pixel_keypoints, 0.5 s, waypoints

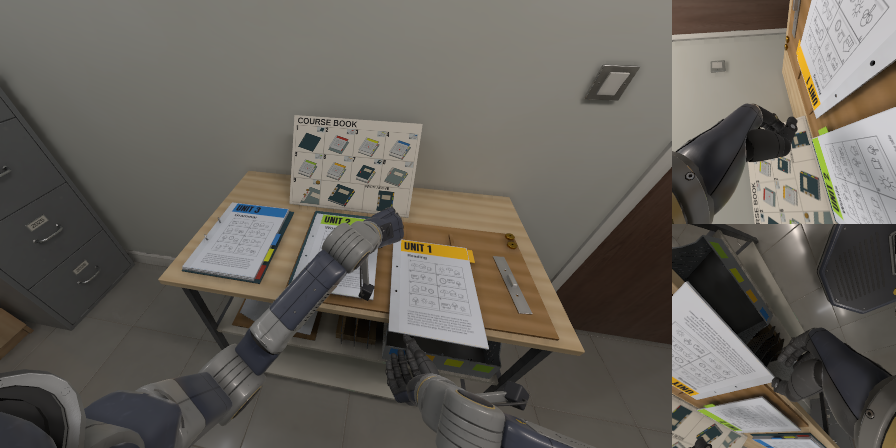R 148 257 559, -16 -42 89, 6 90 44, 26, tips 15 27 124, 21 67 126, 4 67 125, -12 68 121, -28 70 109. L 106 15 689, -13 -10 99, -98 19 -11, 0, tips 48 -69 103, 21 -68 125, 4 -67 125, -12 -66 122, -28 -68 110. Base. Camera 596, 0 -75 -66

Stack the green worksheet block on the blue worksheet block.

R565763522545663514544689519t500499501i500500500m500500499r500500500l500500500 L532470638521486616526478616t504499499i500500500m500500500r500499500l500499500 B500500500
